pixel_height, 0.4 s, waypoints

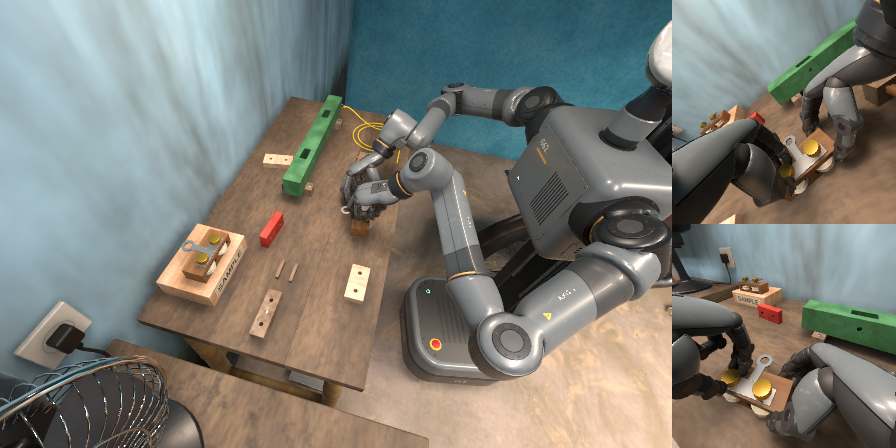R 113 645 606, 10 82 -57, -99 15 3, 43, tips 16 17 123, 26 76 125, 6 76 124, -14 43 56. L 120 618 530, 0 100 1, 98 0 -18, 16, tips 16 -32 123, 25 -64 125, 6 -65 124, -13 -40 65. Base. Camera 674, 5 78 62, 100 -6 0

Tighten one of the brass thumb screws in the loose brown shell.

R361199030500500500486t503524495i501490499m500487497r500500500 L365213056499561500485t502484495i499510497m500507498r500500496 B500500500
